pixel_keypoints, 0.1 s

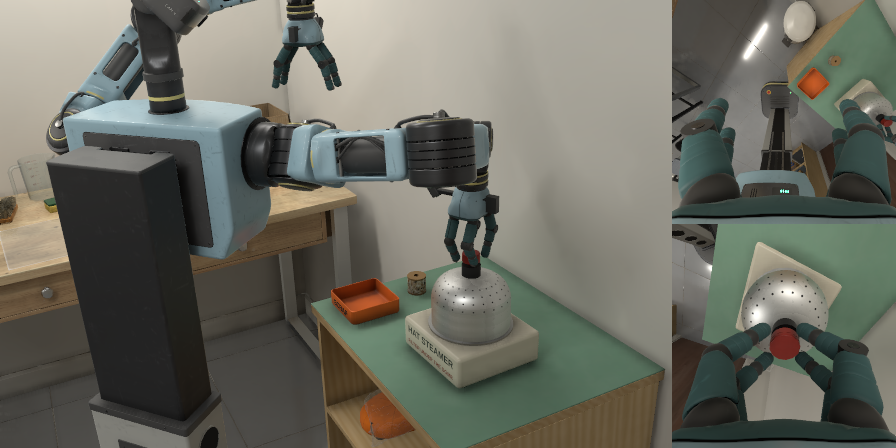R 253 54 1333, 7 92 39, 64 -34 69, 26, tips 19 -21 131, 19 21 131, -19 21 131, -19 -20 130. L -65 -311 1548, 6 92 39, 91 11 -41, 112, tips 19 66 131, 19 -66 131, -19 -66 131, -19 66 131. Base. Camera 813, -6 -92 -39

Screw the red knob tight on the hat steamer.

R633453500627547501638536498t500505500i500495500m500495500r500504500 L465202500497288500443285500 B500500500
